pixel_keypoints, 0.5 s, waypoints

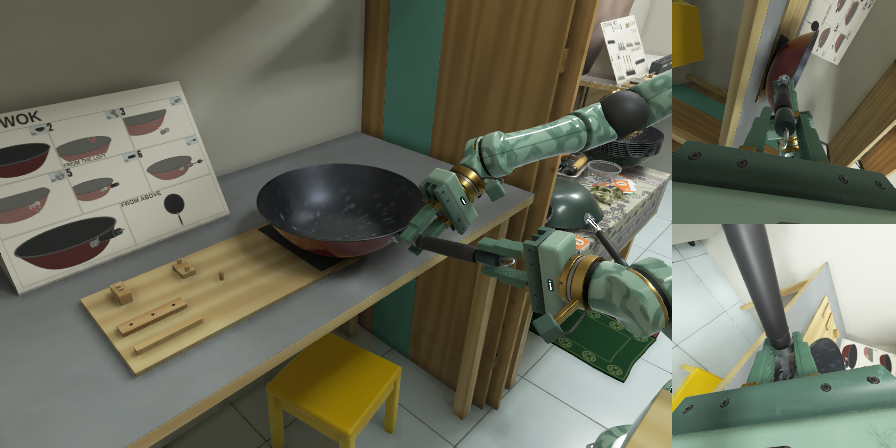R 129 30 842, -68 71 -19, -51 -64 -57, 23. L 225 49 734, -63 -17 76, -27 -87 -42, 33. Base. Camera 537, 1 -87 -50

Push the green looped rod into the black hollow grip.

R620451500578532495572517504 L731580500647527494656570504 B500500500
